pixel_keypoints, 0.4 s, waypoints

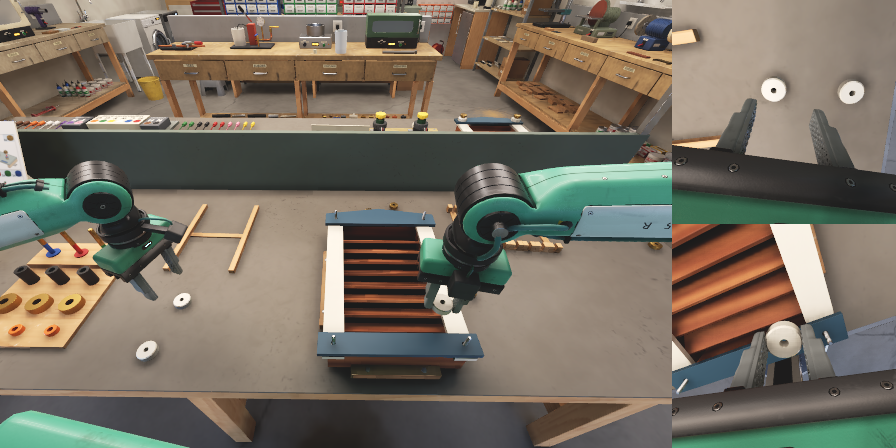R 176 129 460, 0 73 68, 98 14 -16, 33. L -332 109 536, 1 74 67, -34 63 -70, 53. Base. Head 10 42. Camera 541, 0 -74 -67

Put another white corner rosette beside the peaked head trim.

R673563465634631467648637473 L297517499312606499342562499 B500500500
